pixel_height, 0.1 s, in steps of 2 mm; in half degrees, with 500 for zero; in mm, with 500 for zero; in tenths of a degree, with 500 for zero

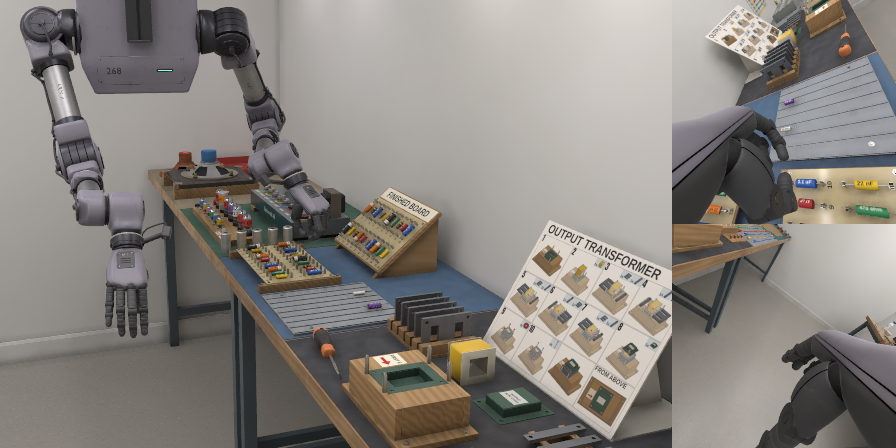R -386 615 1507, -1 100 0, 24 0 -97, 96, tips 15 -12 123, 26 105 124, 5 106 125, -16 106 122, -40 102 103. L -65 591 1991, -3 100 5, -78 -5 63, 5, tips 15 -32 108, 22 -61 110, 5 -43 74, -11 -40 66, -27 -38 60. Base. Camera 1516, 0 27 96, 100 -1 0

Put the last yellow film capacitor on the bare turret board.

R137318450500500500500 L313237462496493497501i500500500m500500500r500499500l500500500 B500500500
